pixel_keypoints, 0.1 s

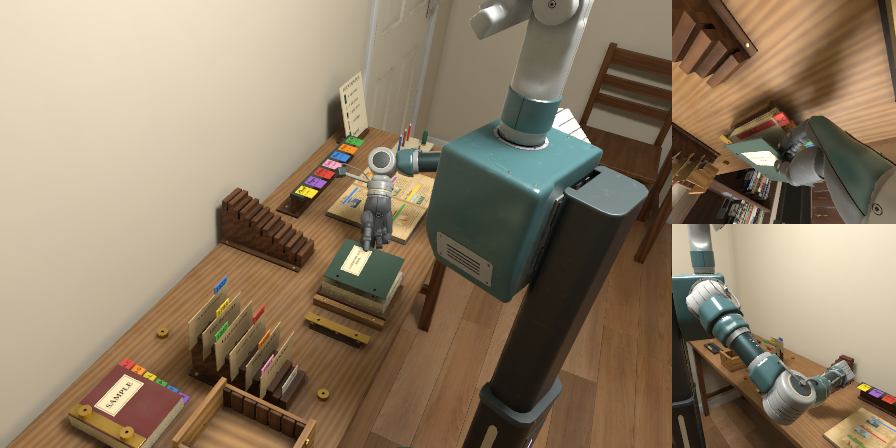R 71 59 1365, -14 68 -72, -2 72 69, 0, tips 15 39 124, 24 53 125, 6 53 125, -10 43 56, -22 42 51. Base. Camera 955, 9 -79 -60

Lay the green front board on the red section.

R534484498529534501529543501t502514495i499495498m500496498r500500500l500500500 B500500500
